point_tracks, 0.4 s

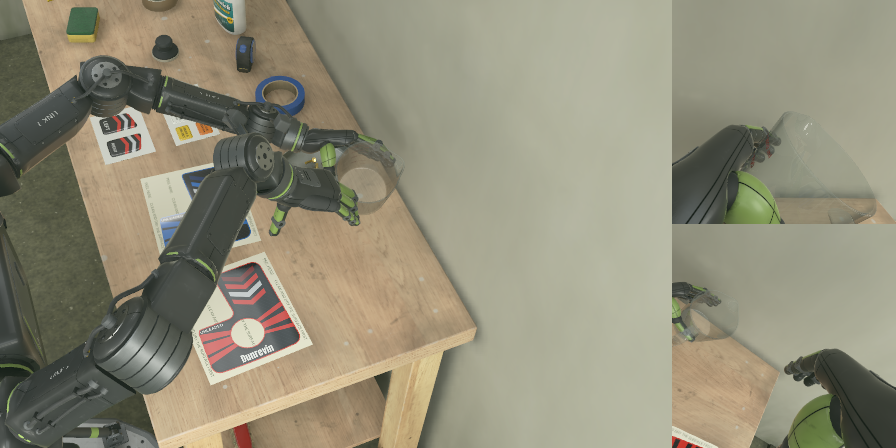R -40 -9 1337, -4 61 79, 92 -28 26, 96, tips 15 -12 123, 21 106 124, 4 106 125, -13 107 122, -28 104 102. L 52 -87 1649, 55 83 8, -82 55 -14, 96, tips 15 13 122, 21 -112 121, 5 -110 125, -12 -106 122, -28 -102 103. Camera 1399, 4 -60 -80
0: (310.7, 166.7, 1.242)
1: (274.5, 228.2, 1.322)
2: (343.9, 207.1, 1.352)
3: (0.015, -0.012, 0.123)
4: (0.021, 0.106, 0.124)
5: (0.004, 0.106, 0.125)
6: (-0.013, 0.107, 0.122)
7: (-0.028, 0.104, 0.102)
10: (327.9, 125.1, 1.640)
11: (337.4, 194.3, 1.641)
12: (386.7, 161.2, 1.658)
13: (0.015, 0.013, 0.122)
14: (0.021, -0.112, 0.121)
15: (0.005, -0.110, 0.125)
16: (-0.012, -0.106, 0.122)
17: (-0.028, -0.102, 0.103)

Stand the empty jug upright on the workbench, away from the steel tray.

0: (310.6, 167.0, 1.241)
1: (274.5, 228.4, 1.322)
2: (343.9, 207.3, 1.352)
10: (347.0, 165.7, 1.613)
11: (356.8, 233.9, 1.580)
12: (406.7, 203.8, 1.610)
13: (0.010, -0.005, 0.124)
14: (0.021, -0.091, 0.127)
15: (0.005, -0.093, 0.127)
16: (-0.011, -0.096, 0.124)
17: (-0.028, -0.103, 0.103)
